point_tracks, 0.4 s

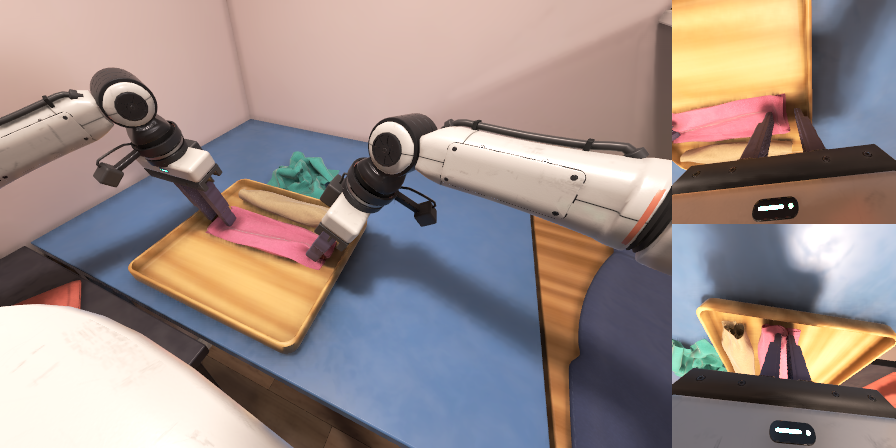R -34 46 501, -42 52 74, -42 61 -67, 11. L -240 -18 574, 15 57 81, -90 -26 34, 40. Base. Head 32 42. Camera 397, 0 -74 -67
0: (346.1, 212.0, 0.412)
1: (319.8, 243.1, 0.511)
2: (311.9, 254.6, 0.490)
10: (184.8, 172.8, 0.477)
11: (207.9, 211.0, 0.584)
12: (229.9, 218.1, 0.563)
base: (0.000, 0.000, 0.000)
head: (0.558, 0.733)

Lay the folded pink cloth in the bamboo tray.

0: (346.2, 211.9, 0.412)
1: (323.0, 238.6, 0.520)
2: (308.5, 259.4, 0.482)
10: (184.4, 172.6, 0.477)
11: (207.4, 210.8, 0.585)
12: (229.4, 217.9, 0.564)
head: (0.561, 0.733)
